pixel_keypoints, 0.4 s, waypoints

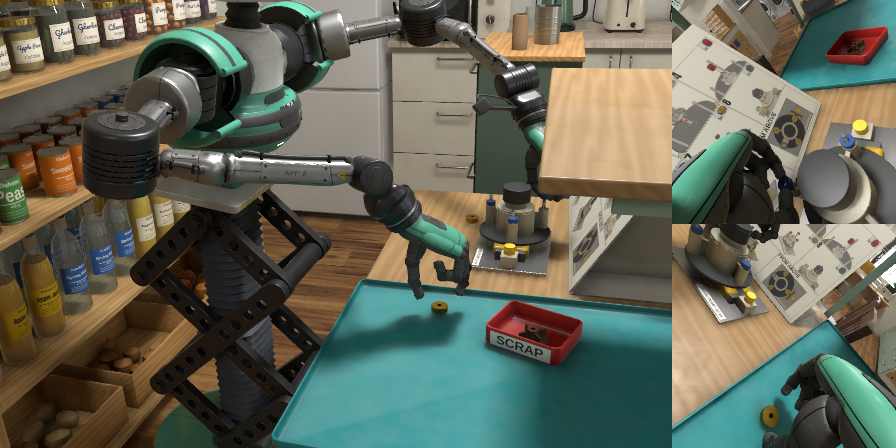R 158 99 1058, 5 92 38, 100 -7 5, 30, tips 15 16 124, 15 77 126, 6 44 74, -10 40 66, -21 39 59. L 379 -44 1251, 5 92 39, -51 -32 80, 4, tips 17 -33 106, 18 -59 108, 7 -45 63, -10 -43 56, -22 -42 50. Base. Camera 558, -5 -92 -39

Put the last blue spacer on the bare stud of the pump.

R603486500587597500616593500t500501500i500499500m499500500r500500500l500500500 L713371502704465500712469503t500495497i501506497m500500500r500500500l500500500 B500500500
